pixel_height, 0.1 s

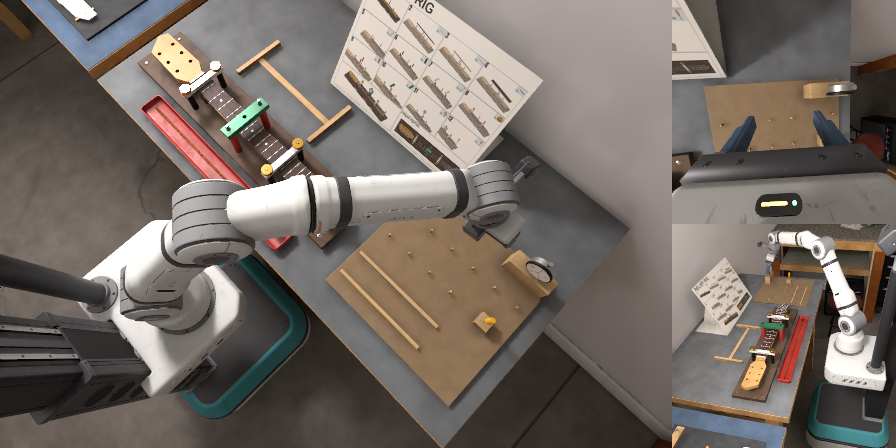R 273 736 230, 32 94 6, 69 -19 -70, 83. Camera 891, -2 95 31, 100 2 0

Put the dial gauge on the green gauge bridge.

R521243155500499495500
